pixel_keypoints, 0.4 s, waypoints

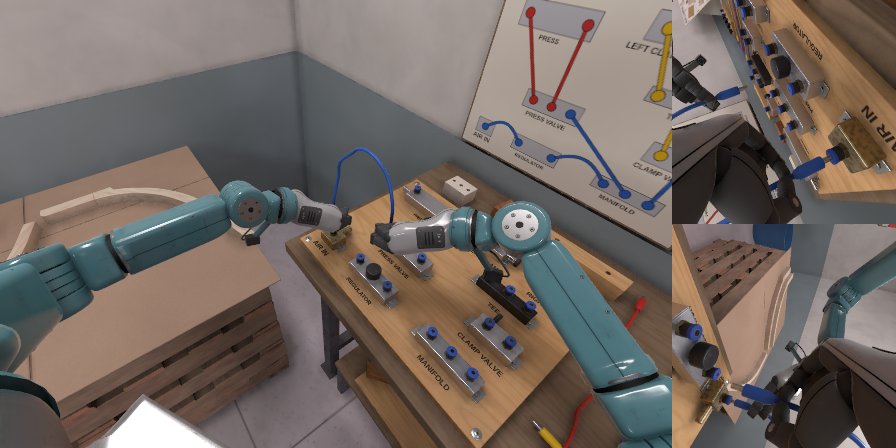R 90 8 583, -32 -20 92, -94 21 -28, 0, tips 18 37 106, 19 52 107, 6 45 63. L 2 -31 689, 33 -24 91, -91 -34 24, 0, tips 18 -38 105, 19 -52 108, 6 -45 62. Base. Head 25 46. Camera 584, 0 -70 -72

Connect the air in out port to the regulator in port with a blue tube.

R586530501t503523483i505479482m500500500 L479503516495481516505487514t503479486i505522482m500500500 B500500500
